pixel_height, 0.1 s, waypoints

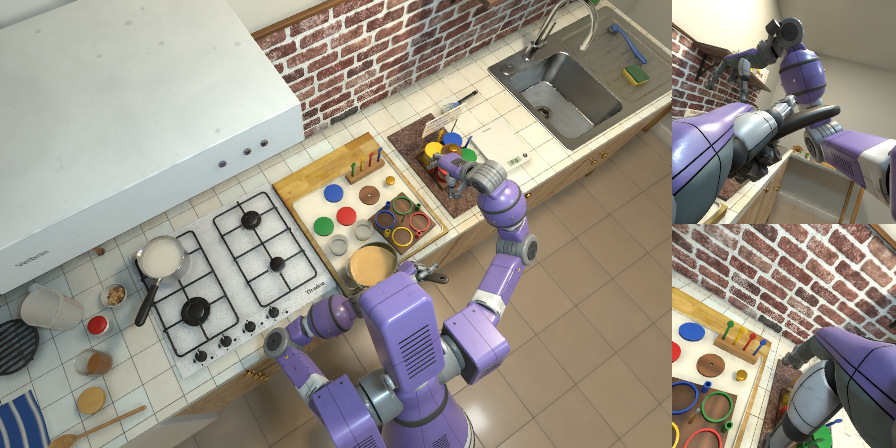R 324 1083 614, -3 100 7, -43 -7 90, 96, tips 15 -12 123, 24 101 126, 6 107 125, -10 40 66. L 293 1160 324, 93 36 -4, -23 49 -84, 0, tips 64 -97 78, 22 -43 67, 5 -39 63, -12 -45 64. Base. Camera 1411, 1 92 40, 100 -1 0

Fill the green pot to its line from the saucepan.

R440179329t500500500i500504499m500500500r500500499 L433278254503500506500t500501502i500499496m500497494r500498496 B500500500
